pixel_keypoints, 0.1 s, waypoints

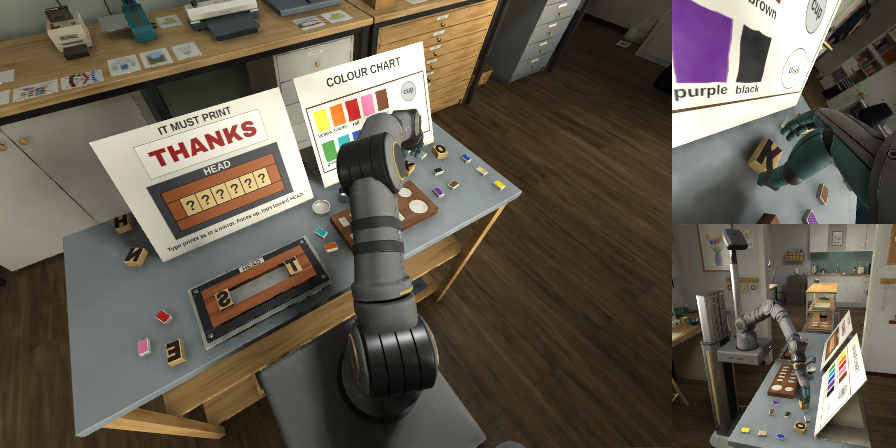R 215 -193 914, 0 60 80, 62 -63 47, 59, tips 12 4 105, 17 75 105, 3 75 105. Base. Camera 666, 0 -60 -80

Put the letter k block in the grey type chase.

R579352501564413501577392501t500501500i500500500m500500500 B500499500
